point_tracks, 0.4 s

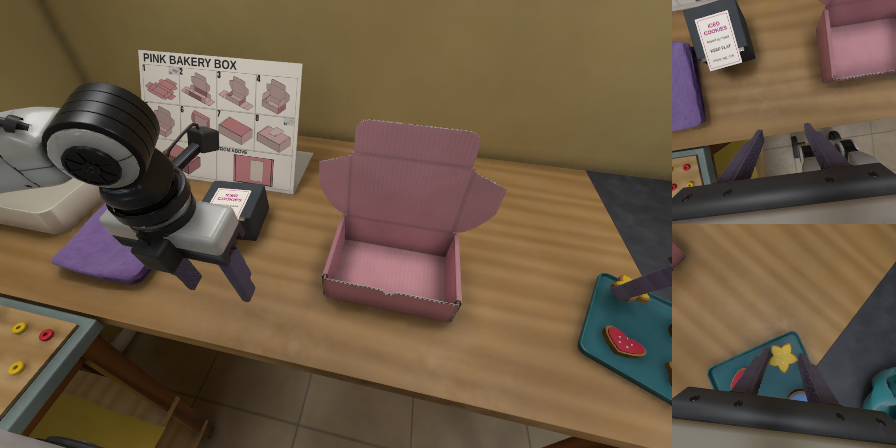R 528 111 549, -8 49 87, 95 -22 21, 53. L -167 87 447, 3 59 80, 97 17 -16, 75. Base. Head 13 46. Camera 1375, 0 -69 -72
0: (712.3, 260.2, 0.445)
1: (619.5, 292.1, 0.542)
2: (650.6, 281.0, 0.557)
10: (182.9, 237.0, 0.351)
11: (249.1, 290.4, 0.439)
12: (188.7, 277.4, 0.455)
base: (0.000, 0.000, 0.000)
head: (0.236, 0.808)

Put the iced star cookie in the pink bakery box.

0: (671.3, 236.8, 0.431)
1: (583.9, 271.4, 0.531)
2: (619.8, 264.4, 0.541)
10: (182.8, 237.0, 0.351)
11: (249.1, 290.4, 0.440)
12: (188.7, 277.4, 0.455)
head: (0.237, 0.808)
